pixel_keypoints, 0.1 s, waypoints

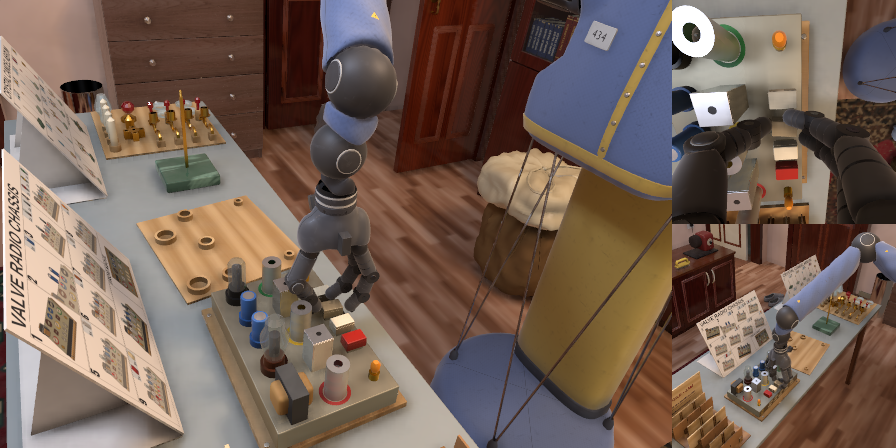R -9 121 844, -5 83 55, 93 -16 33, 23, tips 0 -27 177, 15 8 172, -15 30 179. Base. Camera 651, 8 -83 -55

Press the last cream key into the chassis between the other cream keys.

R497519500477615497510604503t500495499i500524505m500500499 B500500500
